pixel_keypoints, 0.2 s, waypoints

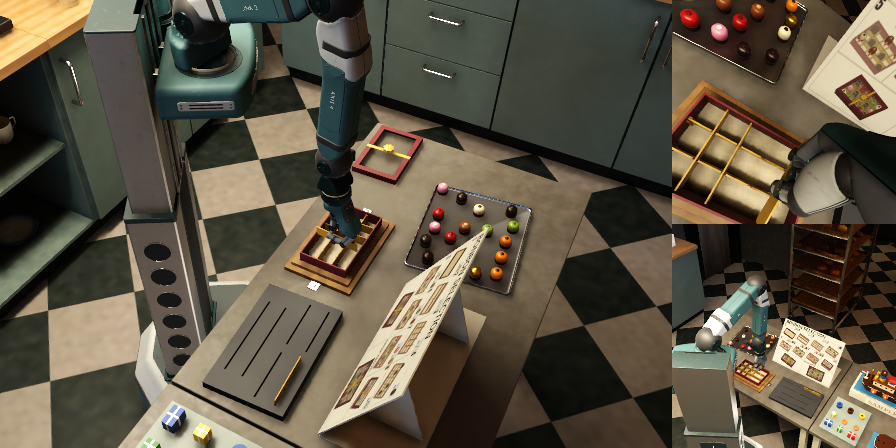R -8 18 1584, -41 33 85, 63 78 1, 0, tips 17 50 121, 20 39 69, 5 49 120. Base. Camera 1231, 2 -70 -71

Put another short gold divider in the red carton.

R521472514494499509499508510t493507496i500498500m500499500 B500500500
